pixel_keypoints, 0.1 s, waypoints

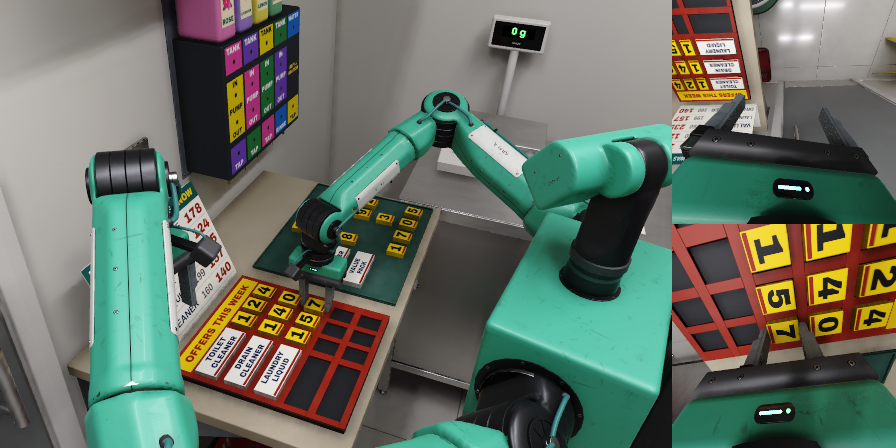R -42 166 1179, -5 83 56, -94 -23 25, 43. L -235 127 722, -5 83 56, -52 45 -72, 110. Camera 1730, 5 -83 -56

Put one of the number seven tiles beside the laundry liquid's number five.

R481549501491621502468611500 L307532501280689500355603500
